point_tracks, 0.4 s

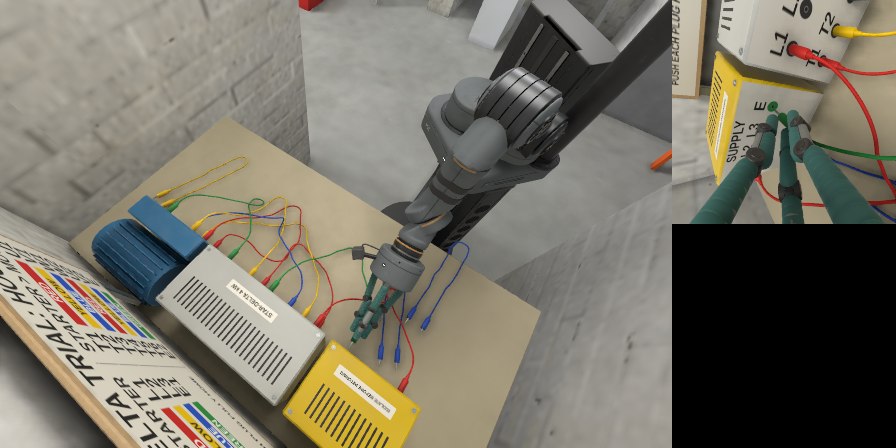R 52 237 670, -45 87 20, -59 -46 67, 16. Base. Camera 831, 3 -45 -90
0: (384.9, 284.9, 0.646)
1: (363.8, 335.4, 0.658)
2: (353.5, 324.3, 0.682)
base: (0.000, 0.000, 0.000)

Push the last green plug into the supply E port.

0: (384.8, 287.7, 0.643)
1: (360.2, 335.3, 0.661)
2: (354.6, 328.8, 0.674)
